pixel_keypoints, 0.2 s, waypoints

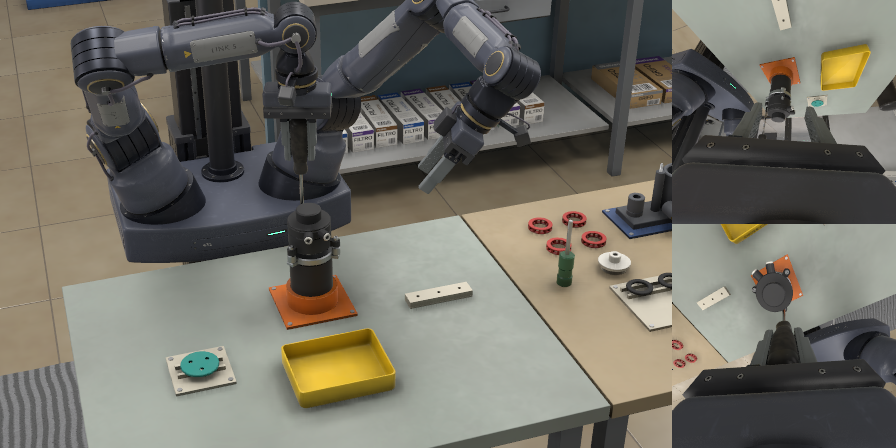R -62 -123 1864, 2 86 52, -100 -1 6, 29. L 151 -82 1817, -56 69 46, -5 52 -85, 61. Base. Camera 1146, -2 -85 -52

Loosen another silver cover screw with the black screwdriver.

R460291498473389497452386500 L633345500 B500500500
